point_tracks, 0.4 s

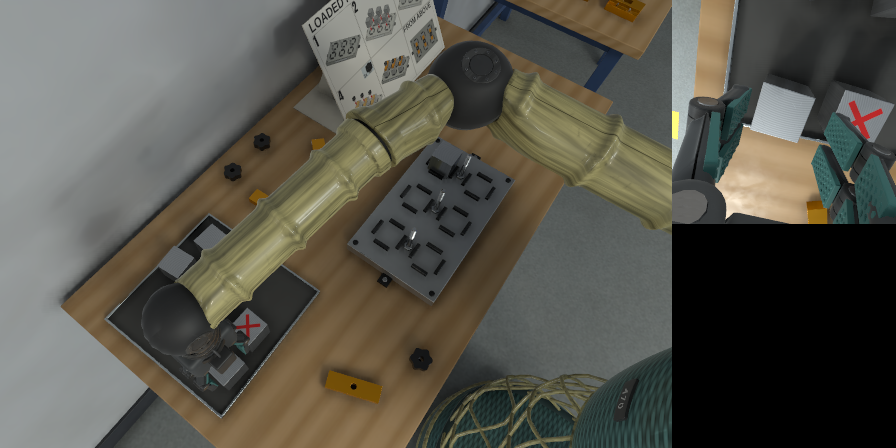R -193 223 760, -1 47 88, 63 -68 37, 64. Base. Camera 855, 2 -47 -88
0: (201.2, 339.9, 0.654)
1: (200.3, 378.0, 0.744)
2: (236.6, 337.9, 0.775)
base: (0.000, 0.000, 0.000)

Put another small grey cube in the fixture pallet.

0: (198.9, 341.2, 0.653)
1: (197.3, 379.3, 0.742)
2: (234.2, 339.4, 0.774)
